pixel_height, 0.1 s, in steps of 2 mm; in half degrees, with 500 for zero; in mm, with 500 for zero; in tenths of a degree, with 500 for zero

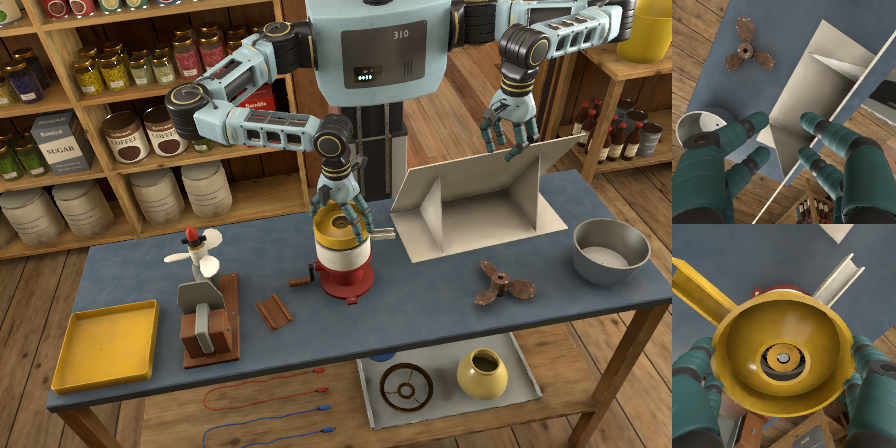R -47 768 825, 0 100 0, 77 0 -64, 112, tips 18 -67 130, 19 64 131, -19 65 131, -19 -67 131. L 307 649 895, 0 100 0, -65 0 76, 26, tips 19 21 131, 19 -21 131, -19 -21 131, -19 21 131. Base. Camera 1783, -5 68 73, 100 8 0

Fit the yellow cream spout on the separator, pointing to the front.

R340222504500500500489t500513504i501477505m501478506r501523506 L504146567500500500499t500500500i500500500m500500500r500500500 B500500500
